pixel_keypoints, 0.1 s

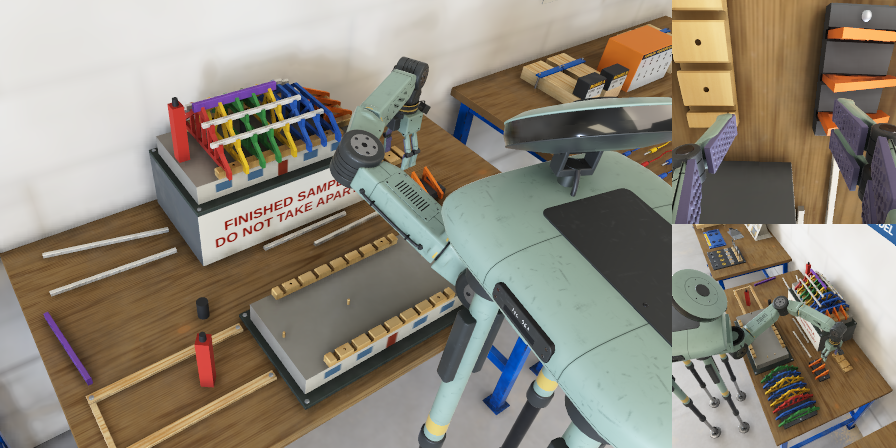R 168 -189 1633, -7 74 67, 60 57 -56, 76. Base. Camera 1062, 7 -73 -68

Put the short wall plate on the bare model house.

R559329527543372525565397527 B500500500
